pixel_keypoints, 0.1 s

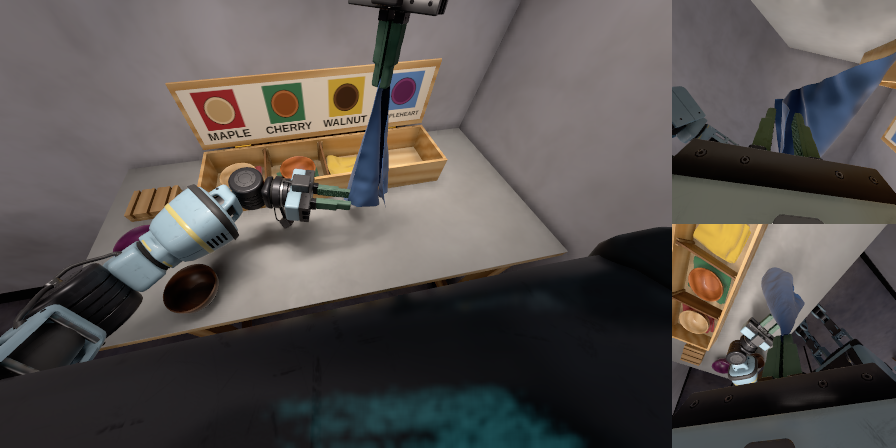R 69 -218 332, -7 67 74, 86 41 -29, 2. L 20 -54 491, 99 10 4, 6 -82 57, 24. Base. Head -12 55. Camera 550, 0 -57 -82

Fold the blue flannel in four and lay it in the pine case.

R569113496539278496551281500 L465454501519452500519474501 B500500500
